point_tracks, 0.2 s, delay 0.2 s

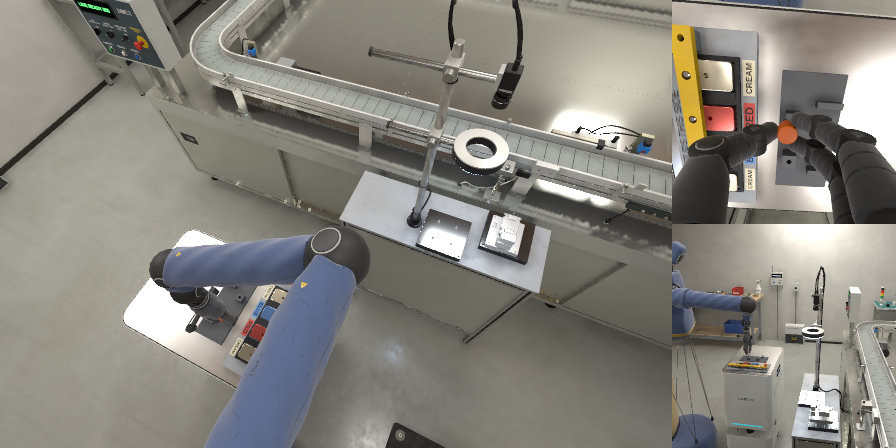R -361 297 1096, 7 50 86, -90 -33 27, 11, tips 0 -17 175, 15 18 178, -15 15 177. Base. Camera 1111, -7 -50 -86
0: (207.2, 304.8, 0.992)
1: (225.8, 318.0, 1.091)
2: (217.8, 314.1, 1.100)
3: (0.000, -0.017, 0.175)
4: (0.015, 0.018, 0.178)
5: (-0.015, 0.015, 0.177)
base: (0.000, 0.000, 0.000)

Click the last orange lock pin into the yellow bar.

0: (216.4, 328.3, 0.951)
1: (233.3, 339.2, 1.051)
2: (228.0, 336.4, 1.057)
3: (0.000, -0.002, 0.169)
4: (0.015, 0.003, 0.173)
5: (-0.015, 0.004, 0.172)
base: (0.000, 0.000, 0.001)
